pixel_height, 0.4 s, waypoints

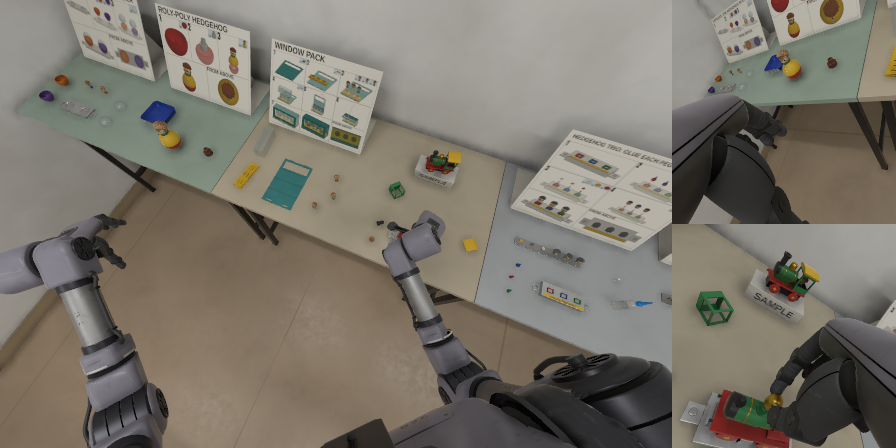R 256 770 275, 1 100 2, 60 -2 80, 2, tips 14 35 124, 22 59 125, 5 45 63, -12 43 56, -28 40 51. L -553 632 192, 0 100 0, 36 0 -93, 96, tips 15 12 123, 26 -105 124, 5 -106 125, -16 -106 122, -40 -102 103. Base. Camera 882, 0 93 36, 100 0 0

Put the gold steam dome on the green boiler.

R416230110500501500498t503511497i499490497m500500500r500499501l500500500 L118242250 B500500500
